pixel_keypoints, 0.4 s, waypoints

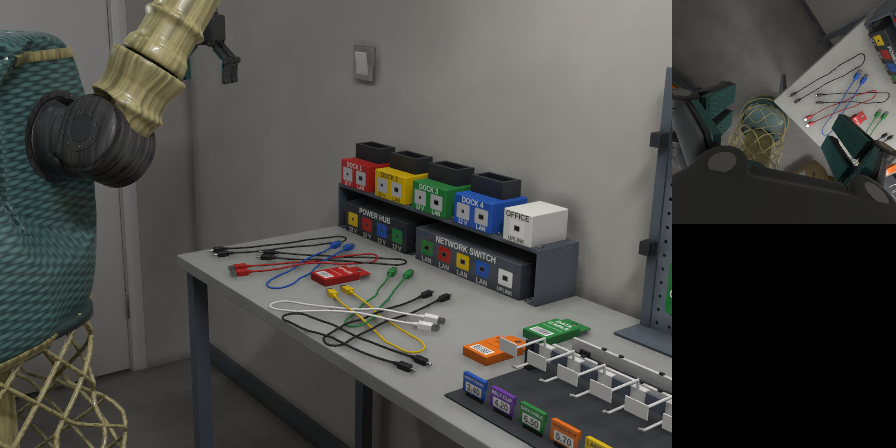R -293 -321 1999, -1 96 27, 91 12 -41, 112. Base. Camera 1413, 0 -96 -27

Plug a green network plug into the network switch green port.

R368206500346284500395289500 B510499366
